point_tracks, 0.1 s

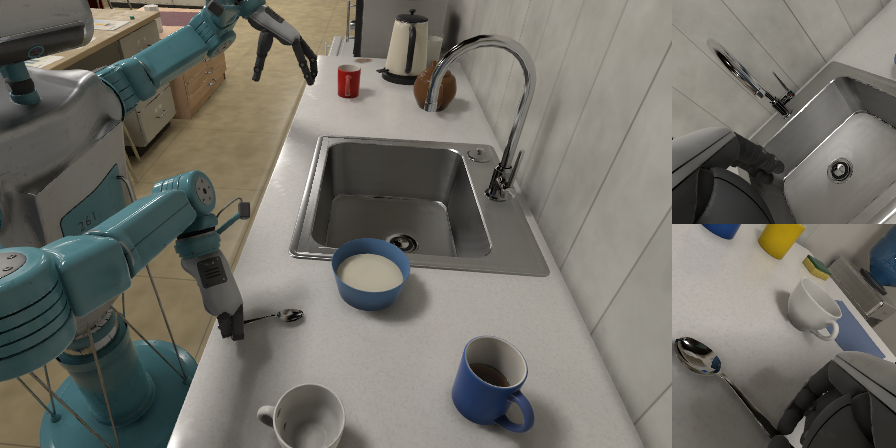R -165 168 670, -2 78 62, 44 56 -70, 0, tips 18 36 106, 19 55 107, 5 38 68. L -113 -314 905, -3 79 61, -100 -7 5, 96, tips 15 12 123, 21 -106 124, 4 -106 125. Camera 560, 3 -79 -61
0: (219.5, 275.2, 0.596)
1: (229.3, 324.1, 0.677)
2: (232.6, 333.4, 0.663)
3: (0.018, 0.036, 0.106)
4: (0.019, 0.055, 0.107)
5: (0.005, 0.038, 0.068)
10: (279.4, 15.4, 0.831)
11: (255.8, 75.0, 0.908)
12: (309.4, 77.8, 0.902)
13: (0.015, 0.012, 0.123)
14: (0.021, -0.106, 0.124)
15: (0.004, -0.106, 0.125)

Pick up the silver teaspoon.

0: (220.9, 266.5, 0.617)
1: (231.8, 314.7, 0.699)
2: (232.0, 324.2, 0.683)
3: (0.018, 0.038, 0.105)
4: (0.020, 0.052, 0.106)
10: (279.6, 15.6, 0.831)
11: (256.0, 75.2, 0.908)
12: (309.5, 78.1, 0.902)
